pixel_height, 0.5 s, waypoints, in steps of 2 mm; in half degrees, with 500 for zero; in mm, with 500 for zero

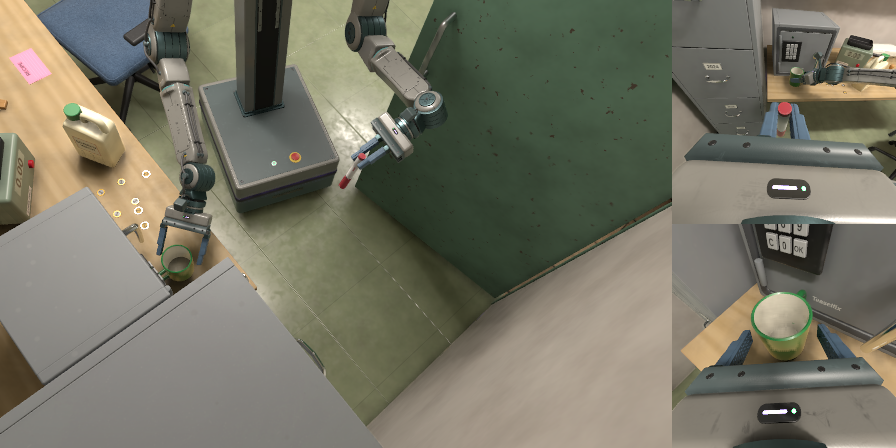R -200 1306 441, -17 53 -83, -98 0 20, 94. L 226 1054 619, -77 39 -51, -55 0 83, 16. Camera 2057, 15 91 39, 99 -16 0

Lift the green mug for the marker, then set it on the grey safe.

R177263372500500500500 L358159502499500500495
